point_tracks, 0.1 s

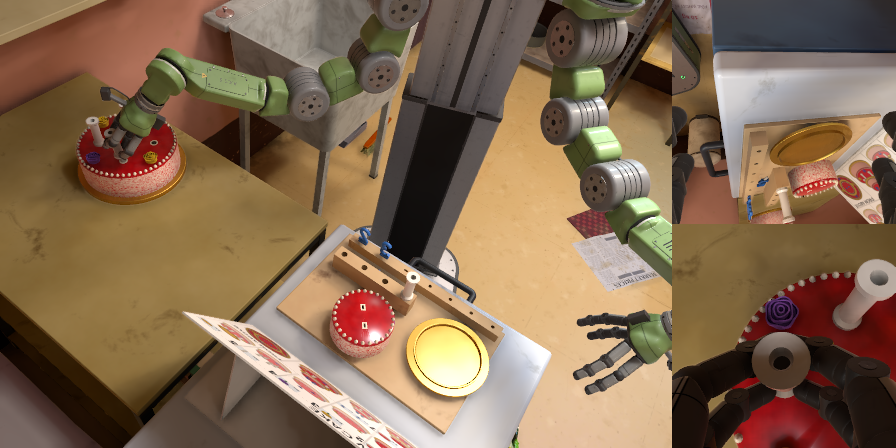R -510 -181 1205, -67 52 53, -11 -77 63, 0, tips 19 -7 146, 18 4 146, -18 14 146, -18 -14 145. L 481 248 996, -66 43 61, -40 49 -78, 126, tips 19 74 146, 18 -74 146, -18 -74 146, -18 74 146. Base. Camera 990, 10 -63 -77
0: (139.3, 111.7, 1.142)
1: (114.2, 147.6, 1.199)
2: (115.6, 141.7, 1.212)
3: (0.019, -0.007, 0.146)
4: (0.018, 0.004, 0.146)
5: (-0.018, 0.014, 0.146)
6: (-0.018, -0.014, 0.145)
10: (651.1, 333.4, 0.923)
11: (585.2, 379.9, 0.940)
12: (587.4, 327.9, 1.053)
13: (0.019, 0.074, 0.146)
14: (0.018, -0.074, 0.146)
15: (-0.018, -0.074, 0.146)
16: (-0.018, 0.074, 0.146)
base: (0.000, 0.000, 0.000)

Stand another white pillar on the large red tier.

0: (141.2, 121.8, 1.163)
1: (116.6, 156.8, 1.220)
2: (117.9, 150.9, 1.232)
3: (0.019, -0.003, 0.144)
4: (0.018, -0.002, 0.143)
5: (-0.018, 0.007, 0.143)
6: (-0.018, -0.009, 0.143)
10: (650.7, 333.6, 0.922)
11: (584.9, 380.2, 0.939)
12: (587.2, 328.1, 1.053)
13: (0.019, 0.075, 0.146)
